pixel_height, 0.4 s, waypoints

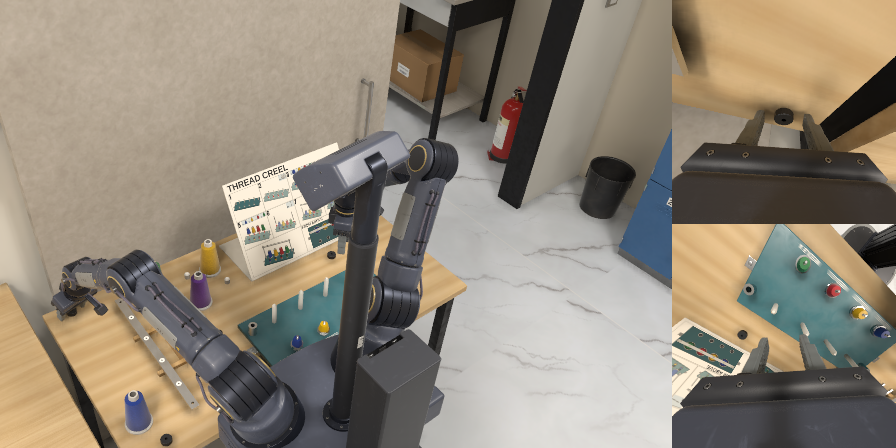R 103 1256 1412, 0 100 0, -20 0 -98, 44. L -638 1416 1263, -35 90 26, -60 0 -80, 55. Base. Camera 1436, 4 64 77, 100 -7 0

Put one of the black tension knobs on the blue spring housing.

R342243181 L071309019500500500460 B500500500
